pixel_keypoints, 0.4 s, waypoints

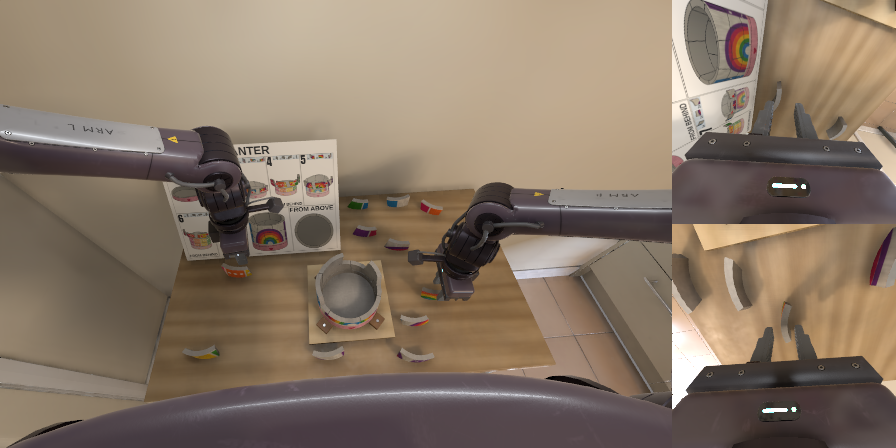R 245 152 668, 3 57 82, 0 -82 57, 30. L -214 65 647, -11 58 80, 25 80 -55, 30. Base. Camera 701, 0 -57 -82

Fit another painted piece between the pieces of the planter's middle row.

R619561500 L390519589397571578401543577 B500500500
